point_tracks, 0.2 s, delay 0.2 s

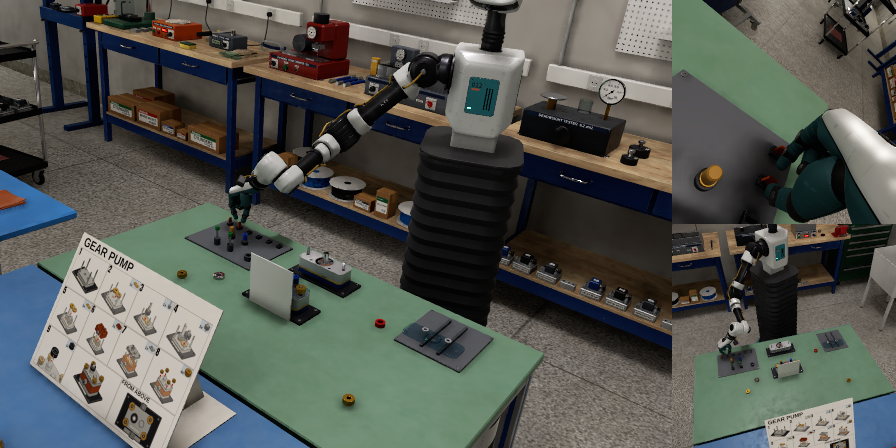R -300 -22 1993, -9 90 42, -79 -33 52, 7, tips 15 31 125, 15 62 125, 7 44 74, -10 40 66, -21 39 59. Base. Camera 905, 9 -90 -43
0: (239.8, 180.1, 1.942)
1: (241.7, 217.4, 1.986)
2: (235.5, 214.6, 2.000)
3: (0.015, 0.031, 0.125)
4: (0.015, 0.062, 0.125)
5: (0.007, 0.044, 0.074)
6: (-0.010, 0.040, 0.066)
7: (-0.021, 0.039, 0.059)
base: (0.000, 0.000, 0.000)

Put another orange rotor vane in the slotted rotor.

0: (239.7, 184.9, 1.949)
1: (241.6, 221.8, 1.993)
2: (235.4, 219.1, 2.007)
5: (0.006, 0.044, 0.074)
